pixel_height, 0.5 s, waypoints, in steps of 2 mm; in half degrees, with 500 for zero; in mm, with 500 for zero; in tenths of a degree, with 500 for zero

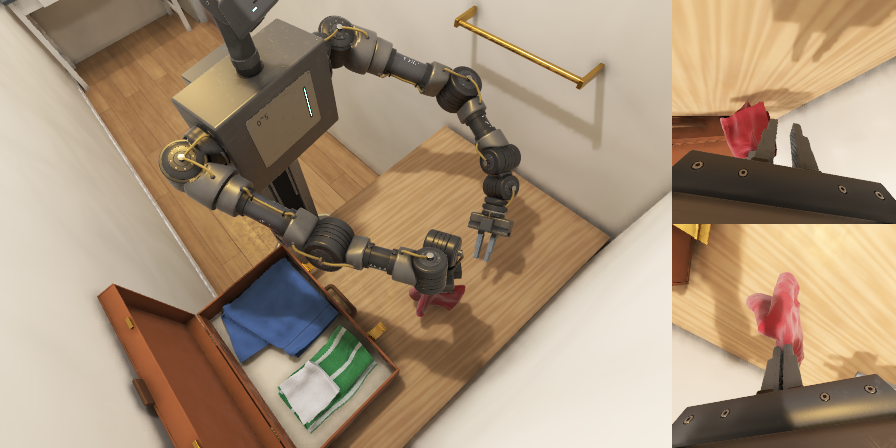R 160 992 333, 11 99 -13, 8 12 99, 2. L 290 1031 437, -28 57 -77, 82 -28 -50, 19. Base. Camera 1927, -12 87 48, 99 14 0

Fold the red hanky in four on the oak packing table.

R440287469495460501498 L481254449499501504500 B500500500
